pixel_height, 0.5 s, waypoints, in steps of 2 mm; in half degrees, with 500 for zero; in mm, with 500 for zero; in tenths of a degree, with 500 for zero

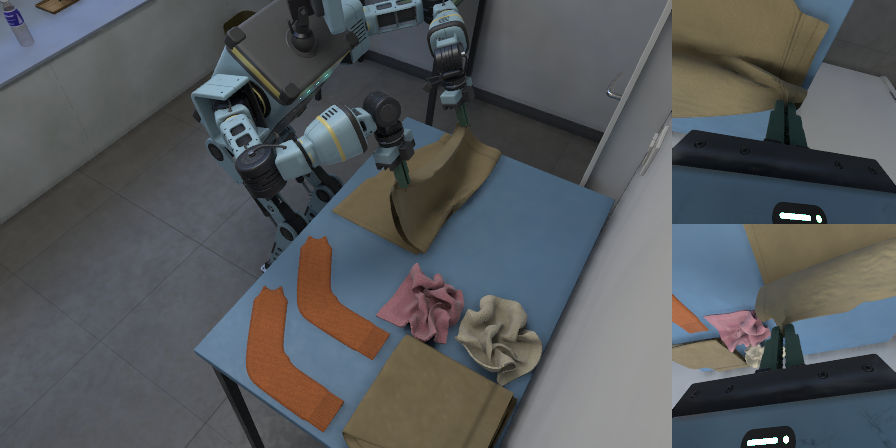R 147 955 917, 30 93 -21, 56 1 83, 6. L 362 1047 1251, 32 92 -22, 57 0 82, 3. Base. Camera 1962, -2 77 63, 100 3 0

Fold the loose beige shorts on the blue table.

R383179489502500502502 L459123450496500494498
